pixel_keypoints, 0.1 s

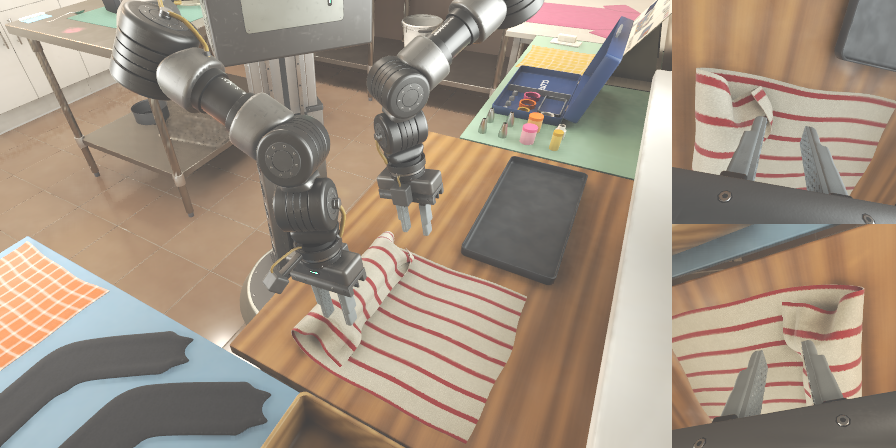R 5 143 714, 21 81 55, -81 -17 56, 34. L 158 5 869, 23 81 54, 81 15 -56, 34. Base. Camera 1482, -4 -76 -65

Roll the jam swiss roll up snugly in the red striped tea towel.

R460541486489633494463617492 L576417501588497514579495492 B500500500
